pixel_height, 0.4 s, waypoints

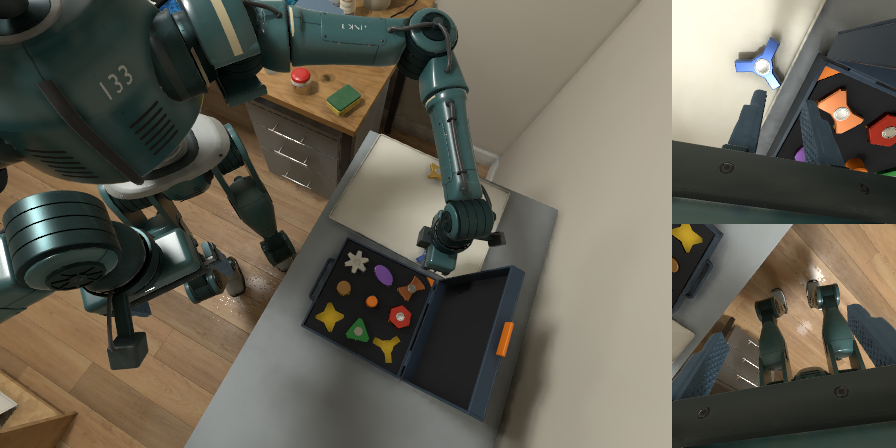R -206 438 77, 0 100 0, -88 0 -47, 110. L 210 651 184, 0 100 0, -29 0 -96, 33. Base. Camera 731, 1 93 37, 100 -1 0

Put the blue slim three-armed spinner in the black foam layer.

R184287292 L432246058500474500520 B500500500
